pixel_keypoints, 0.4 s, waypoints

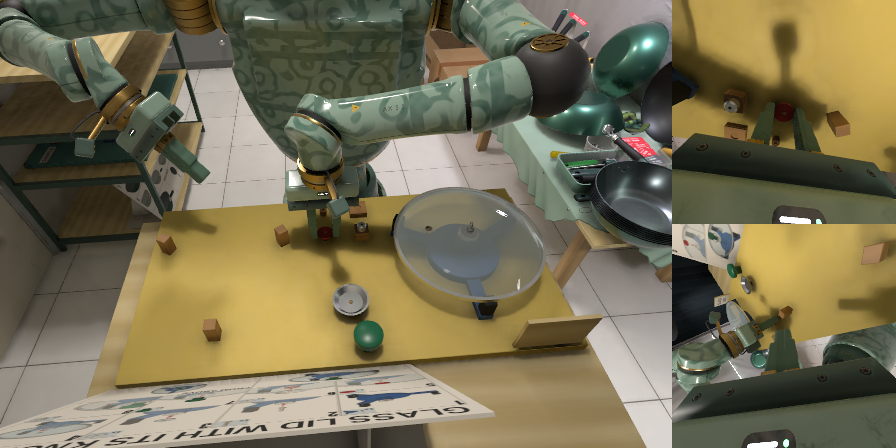R -215 -80 643, 67 66 34, -65 31 70, 0. L -19 9 713, 2 68 73, -100 8 -4, 27. Base. Camera 573, -2 -68 -74

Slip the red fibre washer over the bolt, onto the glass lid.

R300339500367419497360428502 L500388431495477441507476439 B500500500
